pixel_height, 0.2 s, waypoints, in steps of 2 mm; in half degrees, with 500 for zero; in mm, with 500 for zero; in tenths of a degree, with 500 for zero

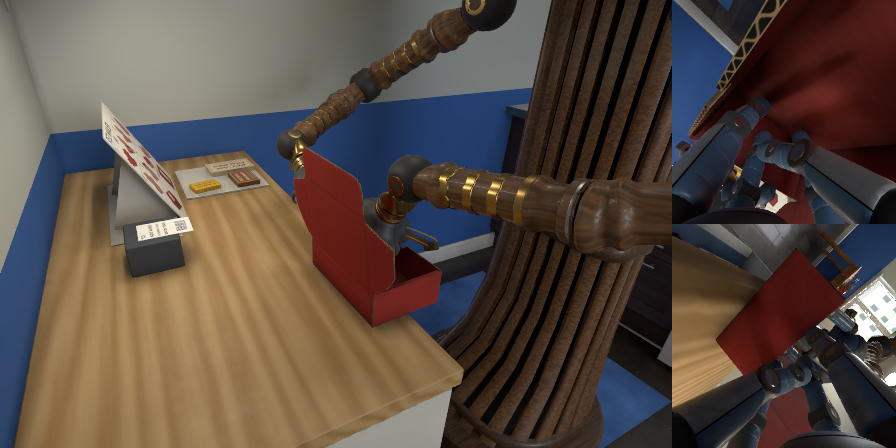R 10 445 847, 44 43 -79, 20 -90 -37, 0, tips 0 28 160, 32 15 189, -1 36 190, -31 15 188. L 57 492 787, -26 84 47, 40 54 -74, 0, tips 0 -28 159, 32 -5 189, -1 -36 191, -32 -3 190. Base. Camera 1382, 1 46 89, 100 -1 0

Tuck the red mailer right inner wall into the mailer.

R338229462502500500500t500501499i502492501m500497499r498489502 L358255445t500498498i501500500m500504499r500500500 B500500500
